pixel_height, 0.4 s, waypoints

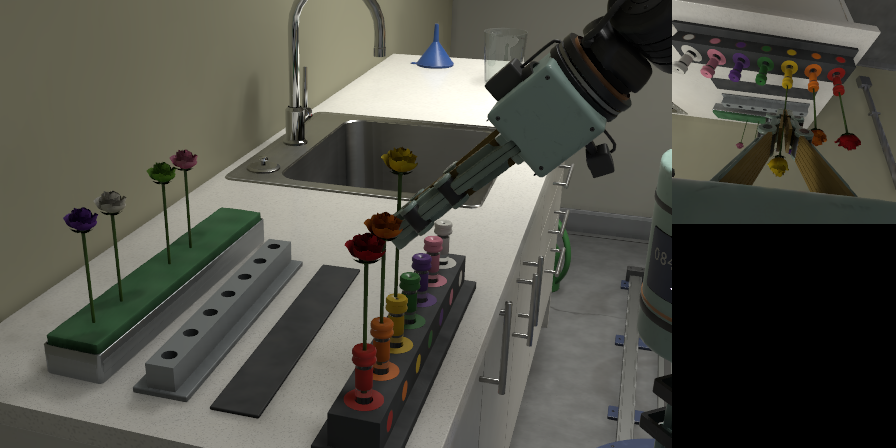R 76 359 880, -67 70 23, -33 0 -94, 2. Base. Camera 562, 0 38 93, 100 0 0

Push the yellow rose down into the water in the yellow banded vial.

R404261159500500500498 B500500500
